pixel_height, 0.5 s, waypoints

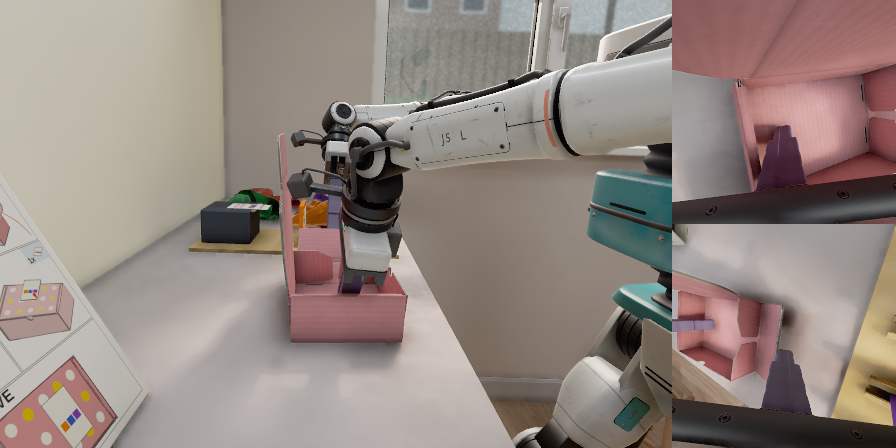R 1 205 870, -2 83 -56, -6 55 83, 0. L 18 261 598, -13 92 38, -6 -39 92, 0. Camera 277, 1 21 98, 100 -3 0

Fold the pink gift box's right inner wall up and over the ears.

R332228078499499499500 L342324001499500500502
